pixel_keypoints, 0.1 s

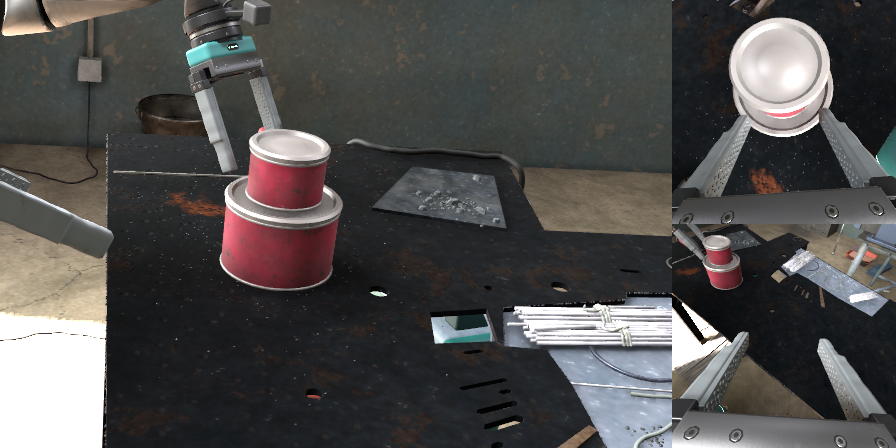R -176 -8 587, 50 31 81, 73 36 -59, 80. L -100 -85 1168, 29 95 9, -60 26 -76, 80. Camera 551, 13 -90 -42

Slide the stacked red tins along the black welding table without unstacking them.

R094365500 L372201500373355500429334500
